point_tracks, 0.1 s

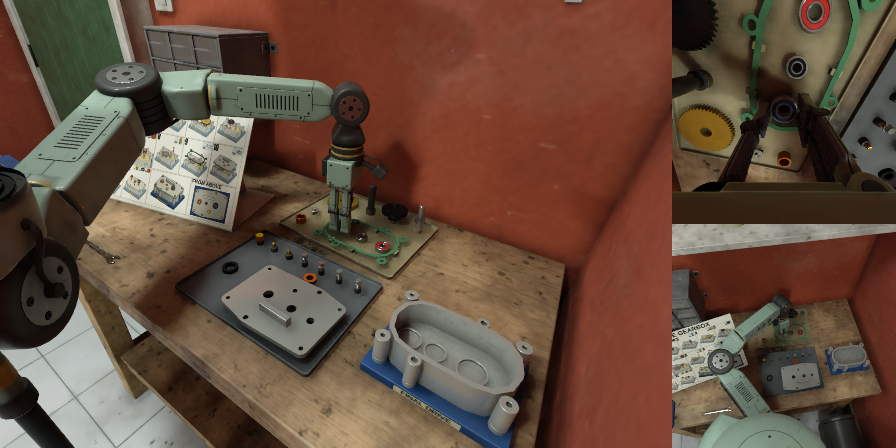R 17 -12 751, -3 84 54, -36 49 -79, 34. Base. Camera 432, 4 -84 -54
0: (345.1, 166.9, 0.686)
1: (346.5, 211.8, 0.772)
2: (338.2, 223.6, 0.729)
base: (0.000, 0.000, 0.000)

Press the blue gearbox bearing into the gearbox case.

0: (348.0, 158.1, 0.665)
1: (348.8, 206.2, 0.747)
2: (341.0, 216.1, 0.712)
